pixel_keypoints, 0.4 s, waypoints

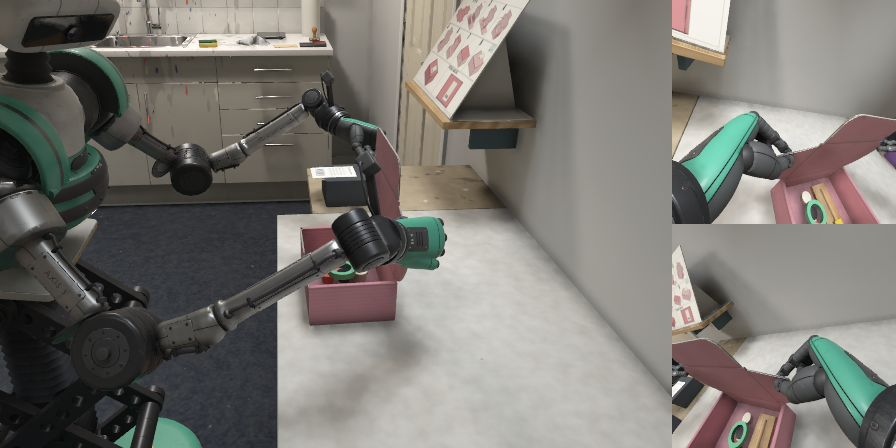R 115 17 928, -9 8 99, 99 -4 10, 0, tips 15 39 124, 17 51 125, 7 44 64, -10 40 57, -21 40 52. L 78 -125 1216, 9 83 -55, -99 4 -11, 0, tips 15 -38 124, 17 -50 125, 6 -44 67, -9 -40 60, -21 -39 54. Base. Camera 1415, 1 -90 -43

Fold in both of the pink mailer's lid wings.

R572507499557515501571515499t503521491i503479490m500501499r499502499l500500500 L518349497525411497536410500t502478491i504522490m500499496r500499498l500499498 B500500500
